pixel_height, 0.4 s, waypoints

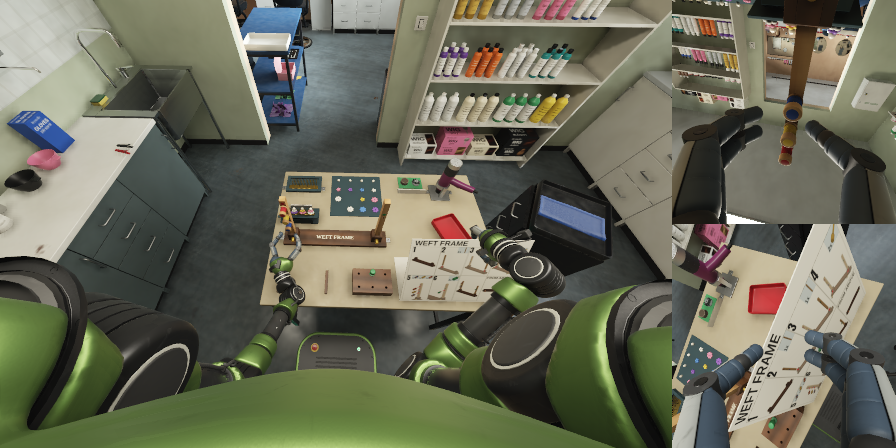R 452 634 302, 29 86 41, 46 25 -85, 45, tips 0 -32 145, 12 31 147, -12 30 147. L -191 799 419, 18 -22 96, -98 -1 18, 47, tips 0 32 145, 12 -31 146, -12 -31 146. Base. Camera 955, 0 86 51, 100 0 0

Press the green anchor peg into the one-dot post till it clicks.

R480244322500500500501t500499501i500500500m500500500 L307247157457518526501t500500500i500500500m500500500
